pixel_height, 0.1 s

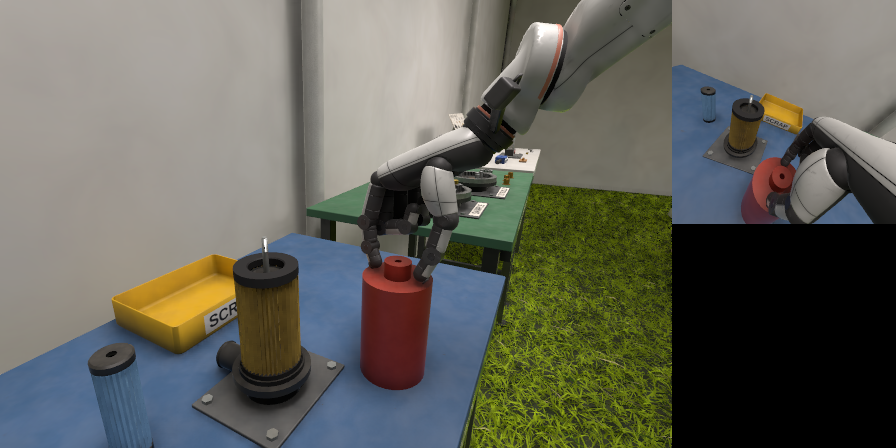R 87 207 466, -13 98 -17, -79 0 61, 31, tips 21 30 176, 22 102 178, 9 63 96, -14 59 84, -31 57 76. Camera 383, 0 31 95, 100 0 0

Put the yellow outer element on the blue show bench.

R397255184500500500503t500497500i500504500m500500507r500499505l501499505
